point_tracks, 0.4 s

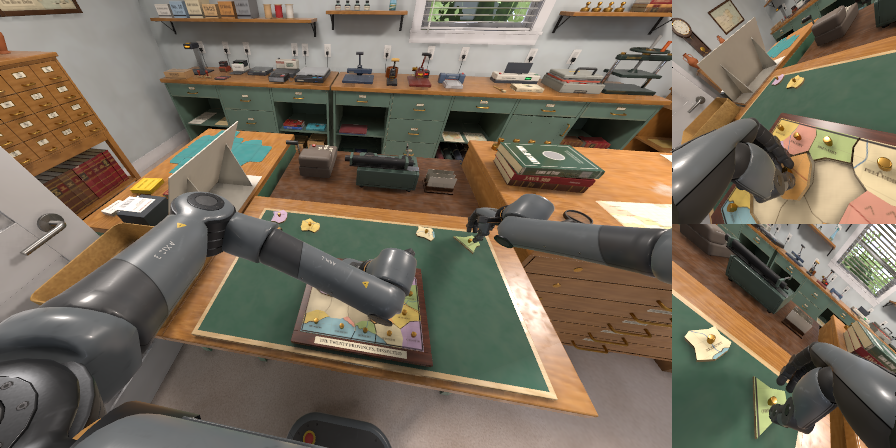R 461 33 754, 0 70 71, 14 -70 70, 27, tips 17 25 124, 25 69 124, 6 69 124, -13 40 66. L 41 170 623, 0 71 71, 78 44 -44, 2, tips 17 -36 123, 24 -56 125, 6 -52 124, -13 -42 56. Base. Camera 1441, 0 -71 -71
0: (491.1, 205.6, 0.668)
1: (475.4, 238.1, 0.737)
2: (471.4, 227.8, 0.770)
3: (0.017, 0.025, 0.124)
4: (0.025, 0.069, 0.124)
5: (0.006, 0.069, 0.124)
6: (-0.013, 0.040, 0.066)
10: (352.1, 258.9, 0.538)
11: (353.0, 287.0, 0.618)
12: (346.7, 282.6, 0.628)
13: (0.017, -0.036, 0.123)
14: (0.024, -0.056, 0.125)
15: (0.006, -0.052, 0.124)
16: (-0.013, -0.042, 0.056)
base: (0.000, 0.000, 0.000)

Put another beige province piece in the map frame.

0: (489.7, 206.5, 0.673)
1: (474.4, 238.8, 0.741)
2: (470.6, 228.4, 0.774)
4: (0.026, 0.069, 0.124)
10: (352.1, 258.8, 0.538)
11: (352.8, 286.8, 0.618)
12: (346.9, 282.7, 0.627)
13: (0.018, -0.046, 0.120)
14: (0.023, -0.049, 0.122)
15: (0.006, -0.049, 0.122)
16: (-0.013, -0.042, 0.057)
